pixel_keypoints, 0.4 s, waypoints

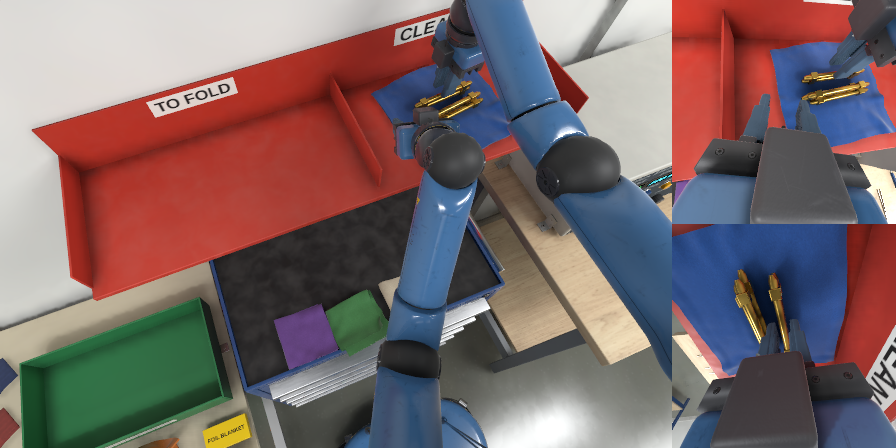R 220 -280 813, -2 39 92, -47 -82 34, 18. L 136 -180 737, -10 -43 90, 99 -13 4, 38. Base. Camera 991, -2 -44 -90

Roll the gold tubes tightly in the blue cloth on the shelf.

R637216498623316478601277500 L592376500 B500500500
